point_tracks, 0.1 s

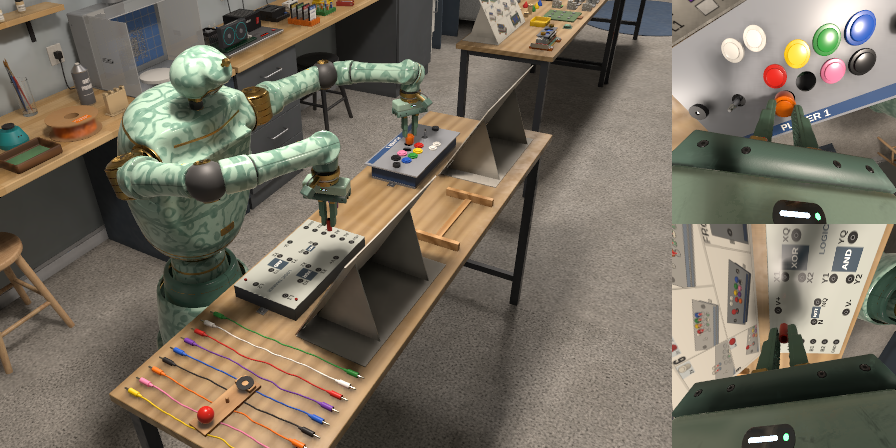R -18 -9 1577, 5 82 57, -95 -13 27, 13. L 250 -312 2107, 5 83 56, -93 24 -28, 23. Base. Camera 1035, -5 -83 -56
0: (325.2, 179.1, 1.509)
1: (333.9, 220.5, 1.573)
2: (321.8, 218.8, 1.582)
10: (409.1, 98.3, 2.040)
11: (402.8, 132.8, 2.101)
12: (414.2, 130.2, 2.113)
base: (0.000, 0.000, 0.000)

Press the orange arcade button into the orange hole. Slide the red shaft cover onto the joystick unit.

0: (325.2, 179.4, 1.509)
1: (331.6, 220.5, 1.575)
2: (324.0, 219.5, 1.580)
10: (408.9, 97.7, 2.040)
11: (405.3, 131.3, 2.105)
12: (410.5, 130.1, 2.110)
